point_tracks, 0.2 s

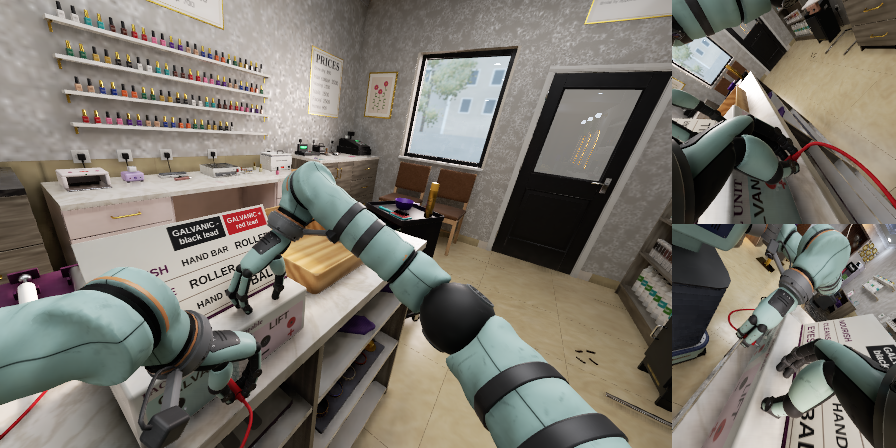R -125 126 418, -9 92 37, -75 18 -63, 38, tips 12 13 105, 20 63 105, 5 64 105. L -134 225 341, -11 92 37, -59 24 -77, 5, tips 12 -30 104, 22 -46 105, 6 -49 106. Base. Camera 1282, 10 -93 -36
0: (258.3, 232.9, 0.373)
1: (275.7, 292.4, 0.436)
2: (243.0, 305.3, 0.400)
3: (0.012, 0.013, 0.105)
4: (0.020, 0.063, 0.105)
5: (0.005, 0.064, 0.105)
10: (232.3, 319.9, 0.296)
11: (227.6, 396.3, 0.331)
12: (244.3, 382.4, 0.350)
13: (0.012, -0.030, 0.104)
14: (0.022, -0.046, 0.105)
15: (0.006, -0.049, 0.106)
base: (0.000, 0.000, 0.000)

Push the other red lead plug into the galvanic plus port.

0: (257.4, 240.0, 0.377)
1: (277.8, 296.3, 0.444)
2: (242.5, 311.6, 0.404)
3: (0.013, 0.013, 0.105)
4: (0.021, 0.069, 0.107)
5: (0.006, 0.069, 0.106)
10: (233.2, 318.5, 0.298)
11: (230.2, 393.3, 0.334)
12: (243.3, 382.4, 0.350)
13: (0.018, -0.059, 0.089)
14: (0.017, -0.033, 0.099)
15: (0.005, -0.037, 0.100)
